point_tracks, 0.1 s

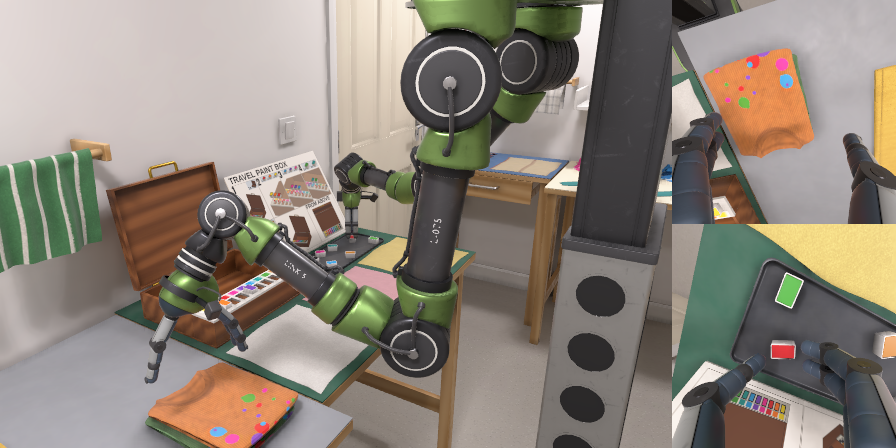R 52 21 1691, 3 94 34, -4 34 -94, 38, tips 0 -28 145, 12 27 147, -12 27 146. L -223 213 839, 2 94 34, -80 22 -56, 126, tips 0 75 145, 12 -74 147, -12 -74 147. Base. Camera 640, -2 -94 -34
0: (350.4, 194.1, 1.650)
1: (351.2, 226.4, 1.718)
2: (351.0, 232.8, 1.663)
3: (0.000, -0.028, 0.145)
4: (0.012, 0.027, 0.147)
5: (-0.012, 0.027, 0.146)
10: (187.8, 288.5, 0.798)
11: (151.4, 372.5, 0.799)
12: (237.5, 339.5, 0.880)
13: (0.000, 0.075, 0.145)
14: (0.012, -0.074, 0.147)
15: (-0.012, -0.074, 0.147)
base: (0.000, 0.000, 0.000)

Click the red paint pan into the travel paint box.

0: (350.6, 195.3, 1.651)
1: (351.3, 227.5, 1.720)
2: (350.9, 234.0, 1.665)
3: (0.000, -0.029, 0.145)
